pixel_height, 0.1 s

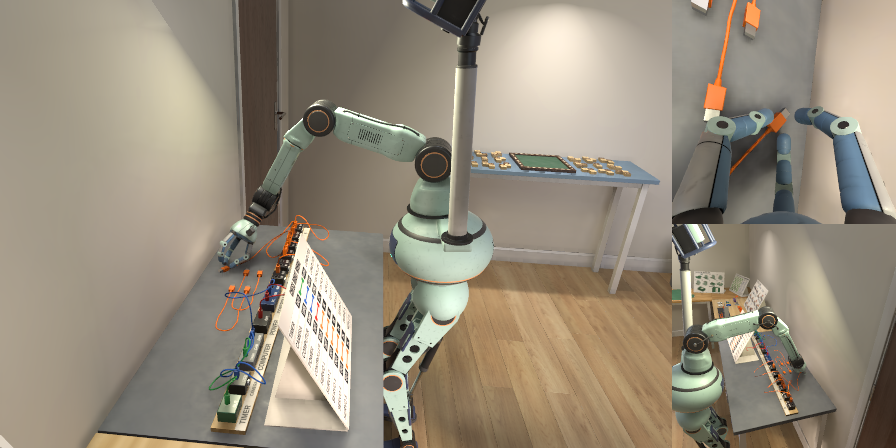R -333 809 1470, -46 71 -54, -88 -30 36, 29, tips 0 -22 147, 20 11 147, -20 11 147. Base. Camera 843, 2 41 91, 100 -4 0

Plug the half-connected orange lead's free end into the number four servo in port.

R225263023500500501501i500500500m500500500 B500500500
